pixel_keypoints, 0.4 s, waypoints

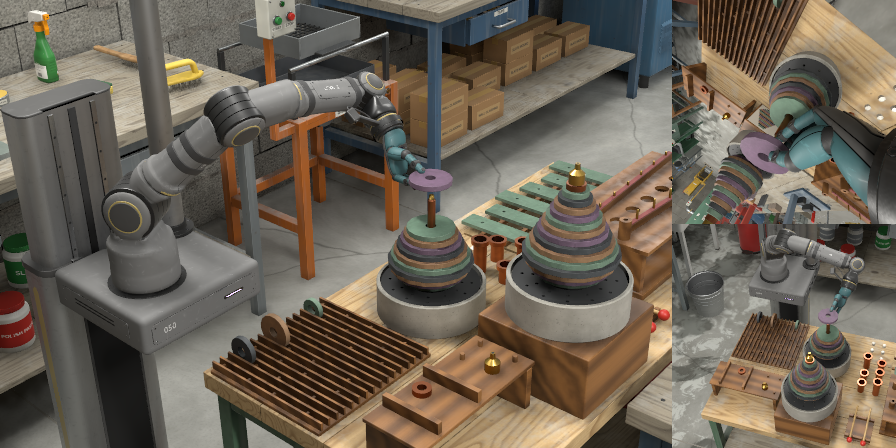R 155 -89 1883, 55 36 -75, 4 89 46, 6, tips 13 28 104, 18 46 106, 3 47 105. Base. Camera 1089, -4 -88 -47

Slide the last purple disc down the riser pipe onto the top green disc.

R544402502583424503584439501t502518493i498487495m500493497 B500499500
